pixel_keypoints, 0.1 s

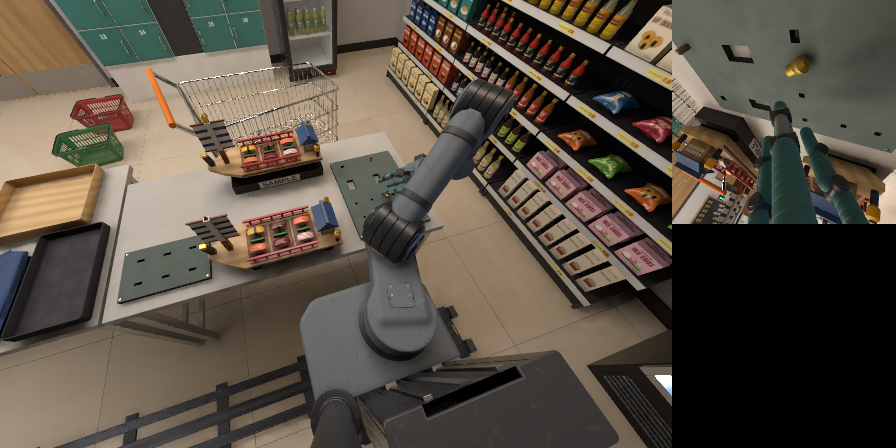R 192 -149 940, -52 8 85, 61 73 31, 39. Base. Camera 816, 0 -53 -85

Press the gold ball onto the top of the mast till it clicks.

R577436534549436529556454530 B500500500
